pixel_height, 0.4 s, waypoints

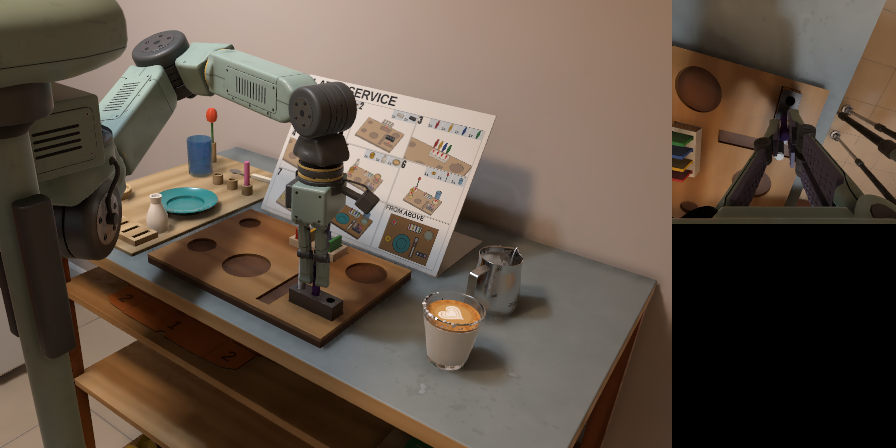R -2 464 809, 1 100 -1, -36 0 -93, 9. Base. Camera 546, 2 43 90, 100 -6 0

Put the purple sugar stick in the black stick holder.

R316270082501500500510
